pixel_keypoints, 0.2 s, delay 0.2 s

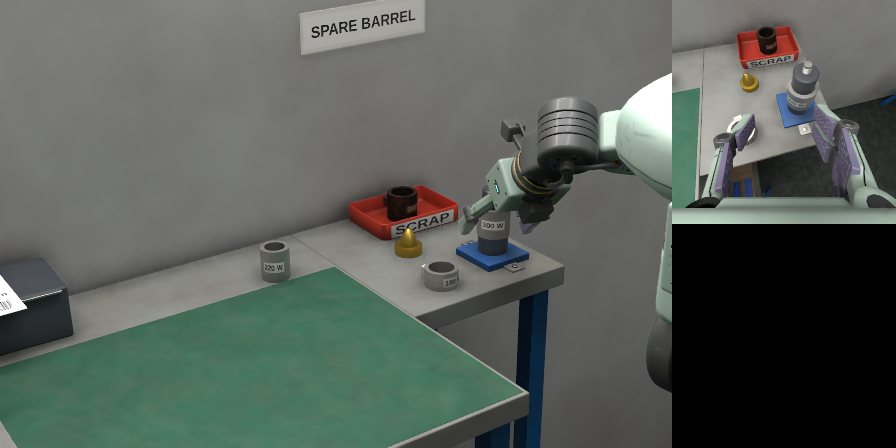R 214 -6 1455, -20 38 90, 95 -14 27, 73. Base. Camera 668, -3 -92 -40

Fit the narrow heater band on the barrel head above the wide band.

R649462491584533484644512492 B500500500
